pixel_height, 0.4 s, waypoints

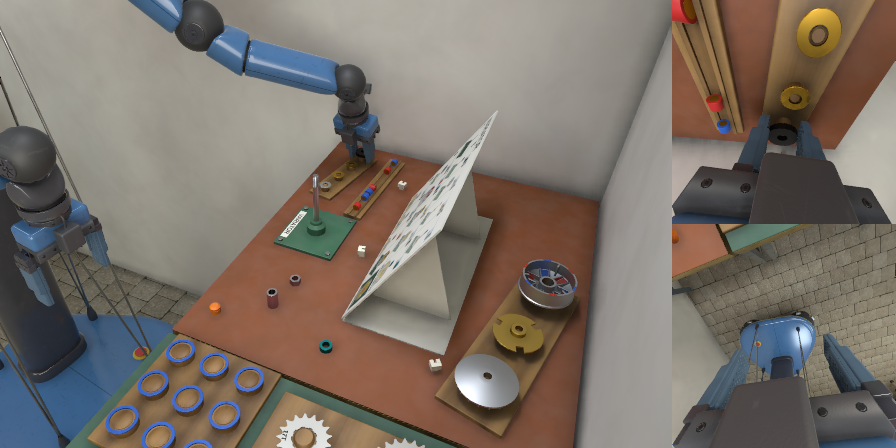R -410 595 616, 0 100 0, -53 0 -85, 94. L 71 673 1136, 18 94 29, -85 0 53, 36. Base. Camera 704, 1 62 79, 100 -1 0

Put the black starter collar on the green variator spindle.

R072275109 L339144123499474500465
